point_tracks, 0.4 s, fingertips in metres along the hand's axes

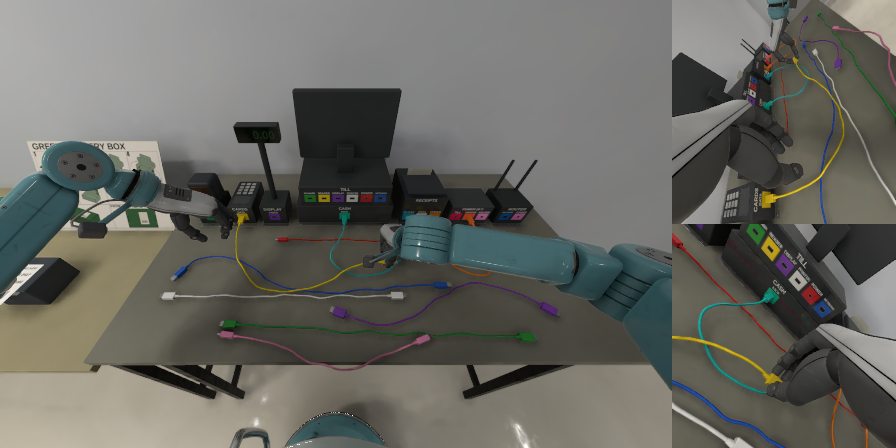R 127 85 557, 4 69 72, -2 -72 70, 11, tips 15 33 125, 22 58 126, 4 58 126. L -268 23 489, -3 63 78, -94 25 -24, 26, tips 15 -26 124, 21 -68 126, 4 -67 126. Base. Head 0 46. Camera 519, 0 -70 -72
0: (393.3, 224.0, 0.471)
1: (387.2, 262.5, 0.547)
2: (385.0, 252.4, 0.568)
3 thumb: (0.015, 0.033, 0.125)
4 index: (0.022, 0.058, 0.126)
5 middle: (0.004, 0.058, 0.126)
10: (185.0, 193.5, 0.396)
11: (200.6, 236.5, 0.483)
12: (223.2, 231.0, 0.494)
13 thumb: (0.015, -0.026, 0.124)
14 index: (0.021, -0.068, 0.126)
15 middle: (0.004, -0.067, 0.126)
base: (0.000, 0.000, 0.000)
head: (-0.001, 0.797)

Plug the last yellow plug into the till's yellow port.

0: (363.7, 215.2, 0.498)
1: (360.9, 251.7, 0.577)
2: (361.6, 245.6, 0.591)
3 thumb: (0.017, 0.049, 0.120)
4 index: (0.020, 0.048, 0.122)
5 middle: (0.004, 0.053, 0.124)
10: (185.0, 193.6, 0.396)
11: (200.6, 236.6, 0.484)
12: (223.3, 231.1, 0.495)
15 middle: (0.004, -0.068, 0.126)
head: (0.001, 0.797)
